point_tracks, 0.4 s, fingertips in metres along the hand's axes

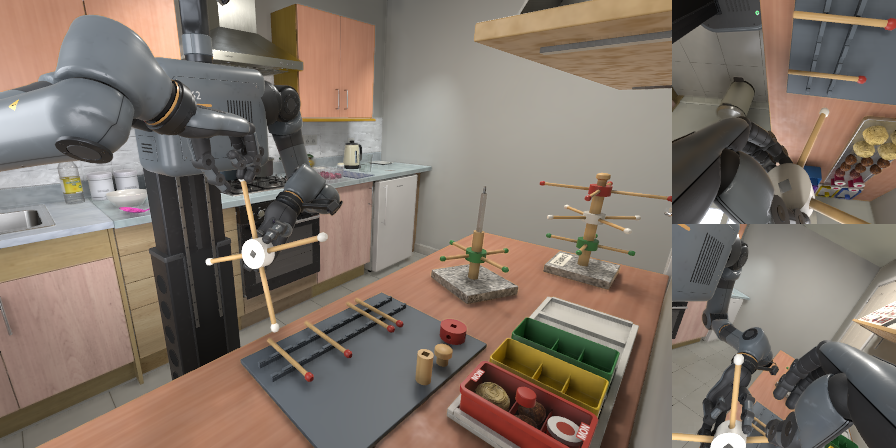R -160 -72 532, 10 77 64, 62 -55 57, 22, tips 17 27 123, 25 66 125, 6 66 124, -13 40 66. L -143 56 645, -20 30 -93, 45 -82 -36, 46, tips 18 -11 124, 26 -73 124, 6 -73 125, -14 -43 56. Base. Camera 474, 0 -95 -30
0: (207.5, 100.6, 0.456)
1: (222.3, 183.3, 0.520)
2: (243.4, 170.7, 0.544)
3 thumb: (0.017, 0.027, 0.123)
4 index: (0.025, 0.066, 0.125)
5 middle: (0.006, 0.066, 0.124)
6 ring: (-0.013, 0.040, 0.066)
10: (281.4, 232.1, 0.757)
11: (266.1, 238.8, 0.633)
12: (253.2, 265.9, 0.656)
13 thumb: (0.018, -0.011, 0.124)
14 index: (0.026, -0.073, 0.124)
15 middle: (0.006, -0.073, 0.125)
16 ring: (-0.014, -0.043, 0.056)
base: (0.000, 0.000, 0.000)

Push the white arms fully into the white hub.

0: (190.1, 103.6, 0.463)
1: (194.3, 191.5, 0.497)
2: (217.6, 183.5, 0.529)
3 thumb: (0.017, 0.027, 0.124)
4 index: (0.025, 0.065, 0.125)
6 ring: (-0.013, 0.041, 0.066)
10: (257.3, 254.5, 0.694)
11: (231.7, 281.9, 0.578)
12: (220.4, 298.4, 0.603)
13 thumb: (0.022, -0.056, 0.111)
14 index: (0.025, -0.053, 0.118)
15 middle: (0.005, -0.053, 0.117)
